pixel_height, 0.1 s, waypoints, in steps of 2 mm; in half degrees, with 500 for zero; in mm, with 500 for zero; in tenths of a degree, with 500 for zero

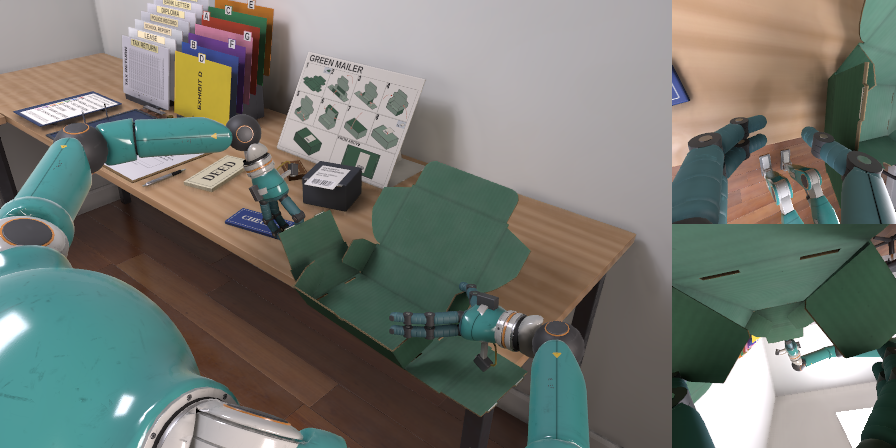R 153 640 818, -72 18 67, -69 -15 -70, 126, tips 0 -99 128, 12 97 132, -12 98 132. L -93 655 1069, 40 90 -16, 61 -39 -69, 38, tips 0 28 145, 12 -27 147, -12 -27 146. Base. Camera 1487, 0 51 86, 100 0 0

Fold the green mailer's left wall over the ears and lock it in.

R416314417504495494500t500501501i500501500m500500499 L292233416501501502502t500500500i500500500m500499500 B500500500
